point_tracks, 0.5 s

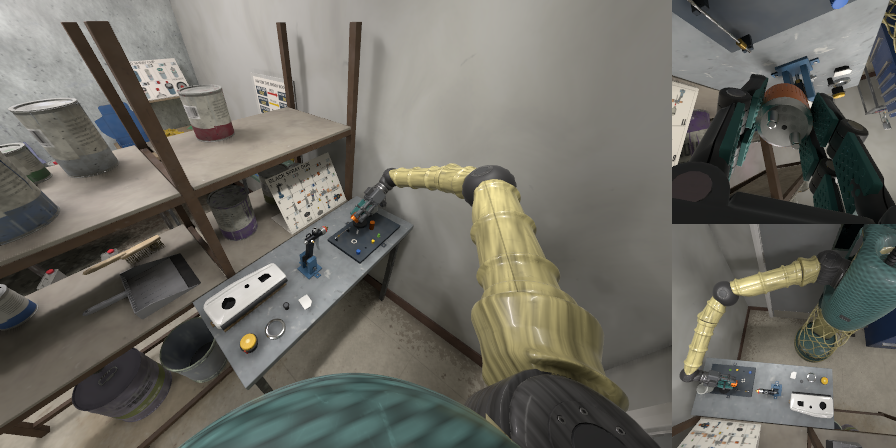R 101 -41 1028, -67 74 2, 26 25 -93, 39. Base. Head -19 42. Camera 800, 0 -74 -67
0: (374.4, 194.6, 1.026)
1: (354.7, 212.8, 1.055)
2: (359.2, 215.6, 1.000)
base: (0.000, 0.000, 0.000)
head: (-0.330, 0.731)

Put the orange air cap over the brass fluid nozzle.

0: (361.3, 202.9, 1.038)
1: (341.3, 216.9, 1.000)
2: (344.5, 219.3, 0.991)
